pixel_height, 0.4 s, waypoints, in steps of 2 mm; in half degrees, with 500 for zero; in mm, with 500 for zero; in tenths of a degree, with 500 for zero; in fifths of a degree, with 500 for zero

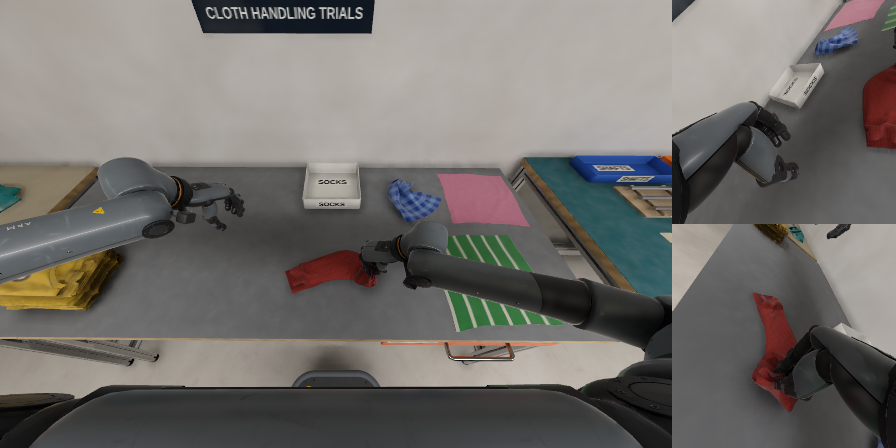R 103 598 295, 3 100 -2, -89 4 46, 0, tips 15 36 124, 24 50 125, 6 50 125, -13 48 121. L -276 447 368, 0 100 1, -45 1 -89, 36, tips 17 -21 123, 26 -73 125, 6 -73 125, -15 -73 121. Base. Head 0 52. Camera 1456, 0 79 62, 100 0 0

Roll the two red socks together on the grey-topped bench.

R364266432487486471500t508537481i498477489m500489494r500500500 L228217505500500500501t500500500i500500500m500500500r500500500 B500500500 E500500
